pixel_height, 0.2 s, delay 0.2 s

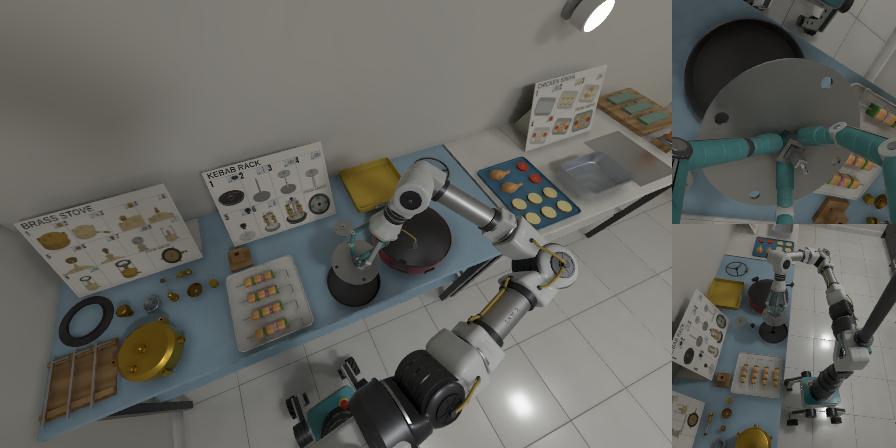R 65 735 343, -36 93 -12, -87 -38 -31, 15, tips 0 -8 197, 15 10 199, -14 9 199. Base. Camera 930, 0 85 53, 100 0 0

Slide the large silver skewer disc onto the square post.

R357261167502500493485t499504499i471492488m529492488 B500500500
